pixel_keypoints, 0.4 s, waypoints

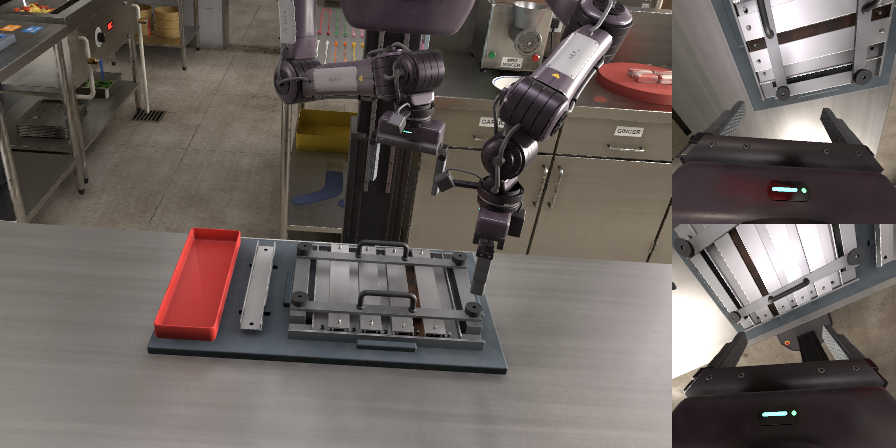R 126 -81 1175, -7 85 53, -93 -24 27, 110. L 242 71 1044, -7 85 52, 31 -48 82, 110. Base. Camera 739, 7 -85 -52

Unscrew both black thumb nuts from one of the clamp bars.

R540387460542495447526461476 L655490512656570481626591545 B500500500
